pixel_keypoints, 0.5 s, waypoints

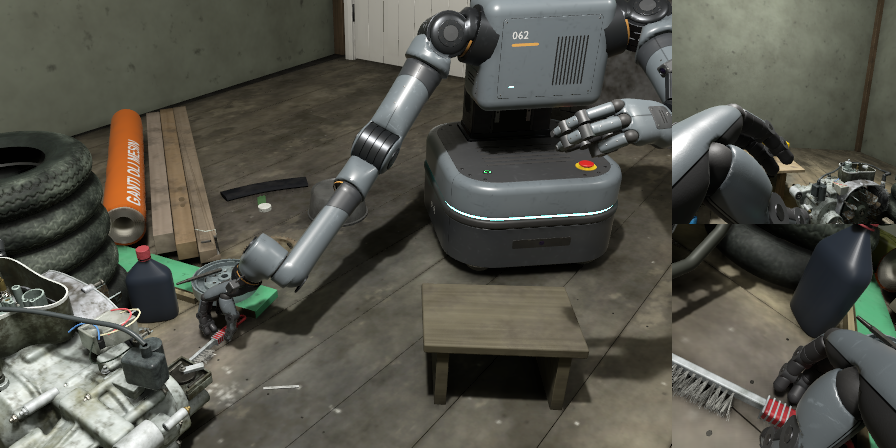R -253 231 1314, -6 96 28, -84 -19 50, 35, tips 17 21 123, 26 73 124, 6 72 125, -13 40 67. L 334 -119 873, -80 34 49, 54 6 84, 44, tips 16 -16 124, 26 -77 124, 6 -77 125, -13 -40 67. Camera 859, -4 -87 -49

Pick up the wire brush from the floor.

R383586503389667506377659500t500506500i500492500m500490500r500501500 L818321500t500500500i500500500m500500500r500500500
